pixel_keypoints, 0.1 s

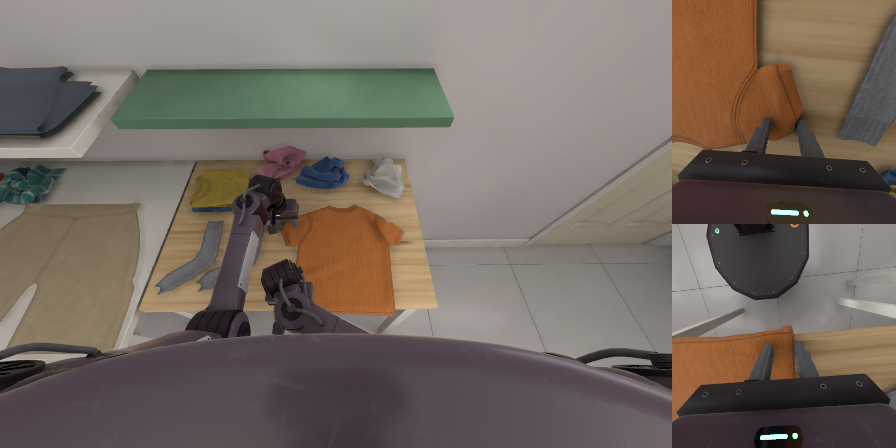R -111 223 690, 1 53 85, -100 1 1, 30. L -162 -1 826, 10 43 90, -99 6 8, 38. Base. Head 0 58. Camera 719, 0 -53 -85

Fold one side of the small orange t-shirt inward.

R452599503 L440473504 B500500500
